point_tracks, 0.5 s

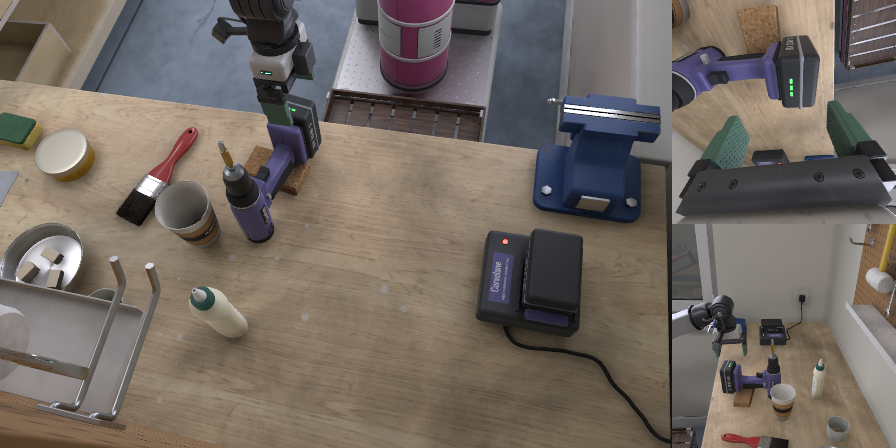R -70 -204 846, 14 53 83, 31 -82 48, 91. Camera 1734, -10 -43 -90
0: (272.0, 29.2, 0.746)
1: (277.4, 118.9, 0.820)
2: (302.1, 68.7, 0.872)

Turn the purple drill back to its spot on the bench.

0: (257.6, 41.9, 0.773)
1: (263.6, 125.2, 0.854)
2: (293.8, 75.0, 0.898)
